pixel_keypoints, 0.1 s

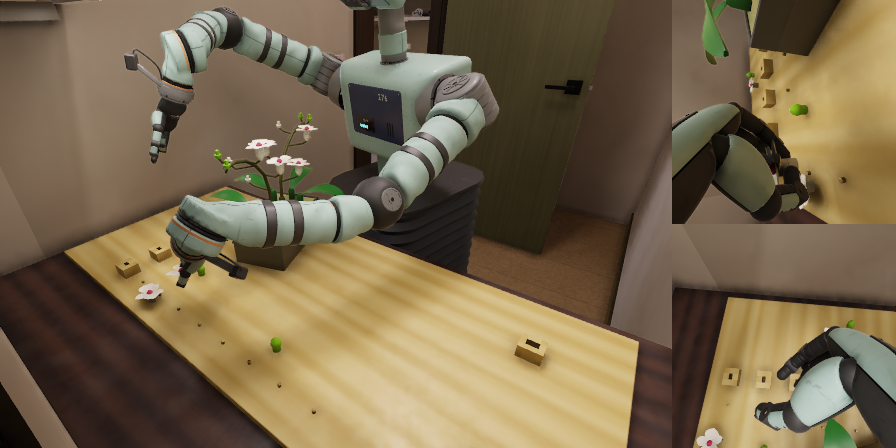R -358 -137 729, -15 97 -21, -42 13 90, 17, tips 13 19 105, 12 61 105, 6 36 62. L -273 96 662, -51 77 37, 12 49 -86, 4, tips 15 -26 90, 15 -48 92, 6 -37 57. Base. Camera 474, -3 -87 -49

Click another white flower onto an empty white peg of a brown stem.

R333314500318390496319400503t500500500i500500500m500500500 L386477461358564468360555462t500499499i500503499m500500500 B500500500
